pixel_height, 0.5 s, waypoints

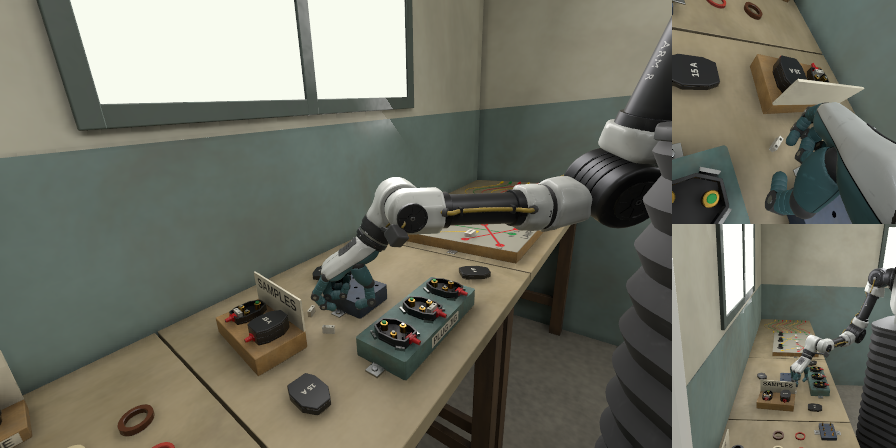R -11 330 518, 1 100 -1, -100 1 2, 20, tips 16 22 106, 17 71 108, 6 43 74, -10 41 65, -21 38 58. Base. Camera 375, -3 30 95, 100 9 0

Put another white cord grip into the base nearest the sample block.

R327319027501522501500t500500501i500500500m500500500r500499500l500501500 B500500500
